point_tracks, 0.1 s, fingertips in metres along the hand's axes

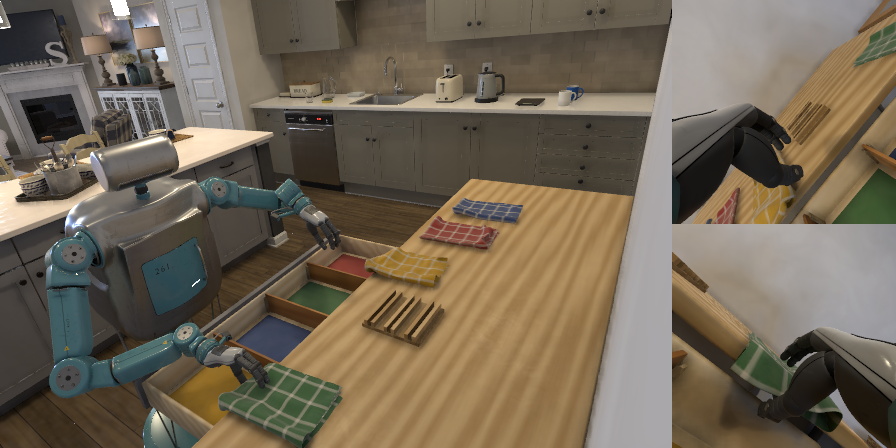R -191 386 1024, 66 75 -10, 49 -52 -70, 70, tips 15 4 125, 21 90 126, 4 89 126. L -23 66 1327, 42 89 18, -58 11 81, 36, tips 15 -22 124, 21 -72 125, 4 -72 125. Base. Camera 1616, -11 -90 -43
0: (224.0, 344.8, 1.036)
1: (249.1, 388.3, 1.056)
2: (262.4, 378.6, 0.993)
3 thumb: (0.015, 0.004, 0.125)
4 index: (0.021, 0.090, 0.126)
5 middle: (0.004, 0.089, 0.126)
10: (311.0, 209.7, 1.306)
11: (322.6, 244.9, 1.350)
12: (332.7, 243.7, 1.305)
13 thumb: (0.015, -0.022, 0.124)
14 index: (0.021, -0.072, 0.125)
15 middle: (0.004, -0.072, 0.125)
base: (0.000, 0.000, 0.000)

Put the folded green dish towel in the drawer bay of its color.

0: (223.7, 344.2, 1.036)
1: (249.3, 387.4, 1.053)
2: (261.6, 378.4, 0.995)
3 thumb: (0.015, 0.007, 0.125)
4 index: (0.021, 0.087, 0.126)
5 middle: (0.004, 0.084, 0.126)
10: (311.0, 209.7, 1.306)
11: (322.5, 244.9, 1.350)
12: (332.7, 243.7, 1.305)
13 thumb: (0.015, -0.021, 0.124)
14 index: (0.022, -0.072, 0.125)
